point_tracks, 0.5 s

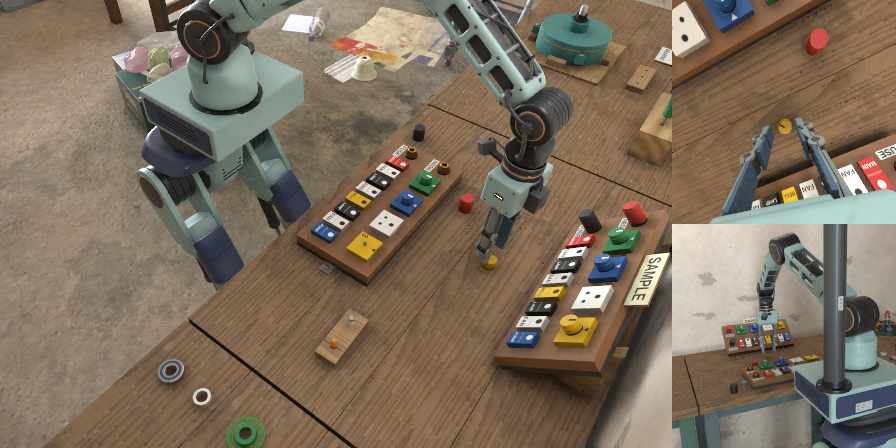R 283 37 952, -3 67 74, 74 -48 47, 40. Base. Camera 777, 2 -68 -74
0: (509.9, 196.1, 0.864)
1: (481.7, 251.9, 0.938)
2: (501.8, 235.2, 0.966)
base: (0.000, 0.000, 0.000)

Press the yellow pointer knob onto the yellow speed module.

0: (510.7, 200.2, 0.866)
1: (482.7, 255.2, 0.941)
2: (503.4, 238.9, 0.968)
